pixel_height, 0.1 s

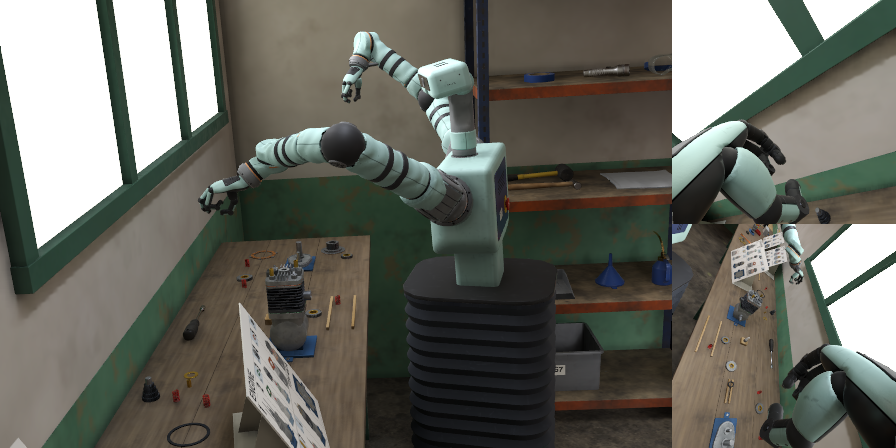R 28 335 2515, -7 100 5, -61 0 -79, 12, tips 14 22 91, 14 57 92, 6 36 63. L -326 489 1812, -36 93 7, 87 30 39, 12, tips 15 -22 90, 15 -56 92, 5 -37 62. Base. Camera 886, -2 28 96, 100 7 0

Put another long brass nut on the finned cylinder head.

R351102551500500500501t500499500m500500499 L207234355499496491500t500500500i500500500m500500500 B500500500
